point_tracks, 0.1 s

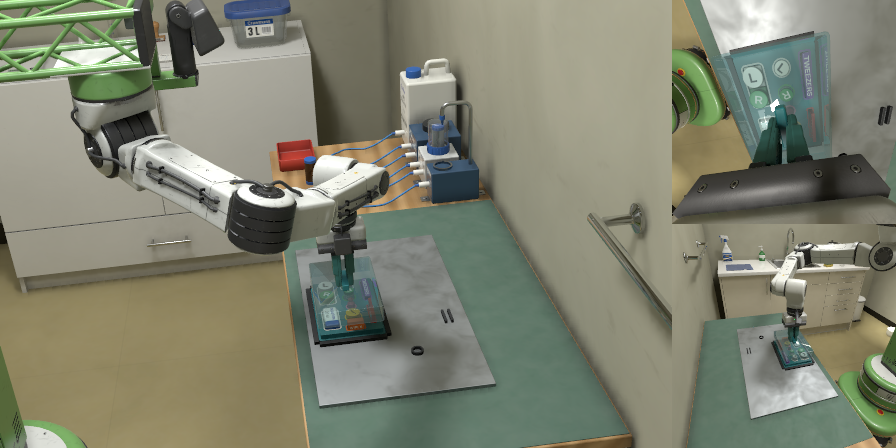R 16 107 1834, 7 88 47, 99 -11 6, 13. Base. Camera 1861, -7 -88 -47
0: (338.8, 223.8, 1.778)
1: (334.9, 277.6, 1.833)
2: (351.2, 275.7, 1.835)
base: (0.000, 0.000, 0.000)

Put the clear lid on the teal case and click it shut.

0: (339.1, 229.8, 1.784)
1: (338.3, 282.7, 1.841)
2: (348.3, 281.5, 1.842)
